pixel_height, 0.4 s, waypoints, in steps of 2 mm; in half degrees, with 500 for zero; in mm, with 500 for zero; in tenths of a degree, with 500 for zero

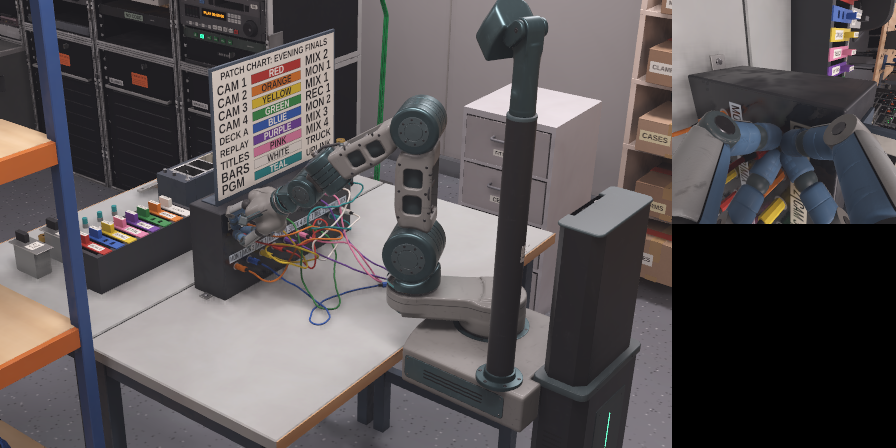R -215 987 2062, -62 60 50, 12 -56 82, 5, tips 0 -15 155, 9 0 152, 0 8 153, -15 0 155. Base. Camera 2016, 0 43 90, 100 0 0

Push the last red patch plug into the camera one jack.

R244224520501500503516t500493502i513500504m500513504r493500502 B500500499
